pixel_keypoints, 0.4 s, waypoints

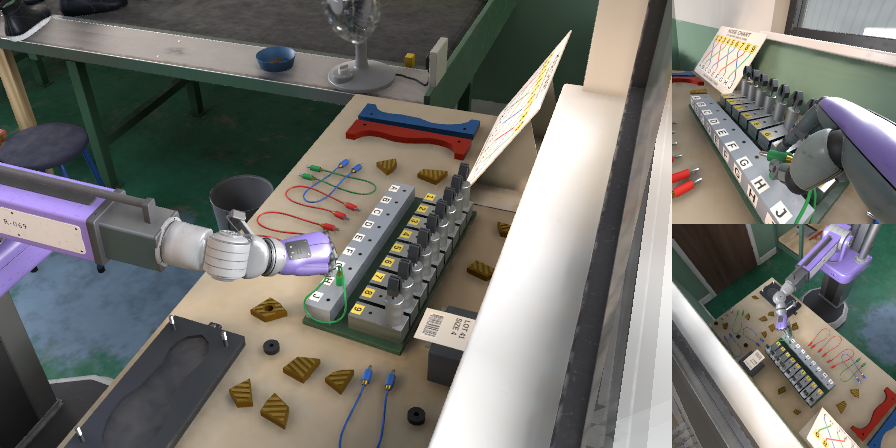R -24 64 1299, 26 32 91, 93 -35 -14, 0, tips 15 35 122, 16 59 122, 7 32 72, -8 29 66, -17 31 58. Base. Camera 962, -4 -79 -61

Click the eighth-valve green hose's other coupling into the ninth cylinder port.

R482489498500561473510554475t503518493i503483495m500500498r500500497l501500500 B500500500
